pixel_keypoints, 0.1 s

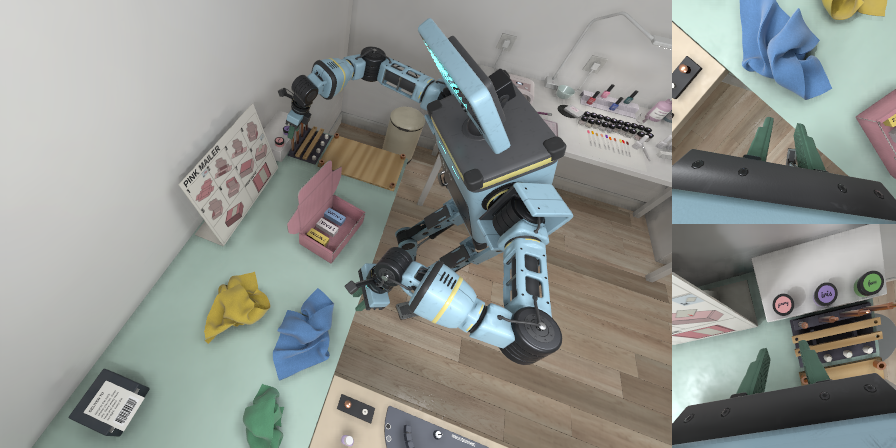R -168 -363 1297, -30 46 84, 35 -76 54, 41. L 64 217 928, -34 56 75, -16 -82 55, 30. Base. Camera 1037, 8 -56 -82

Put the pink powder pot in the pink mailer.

R453326522444366520451353520 L540586500 B500500500
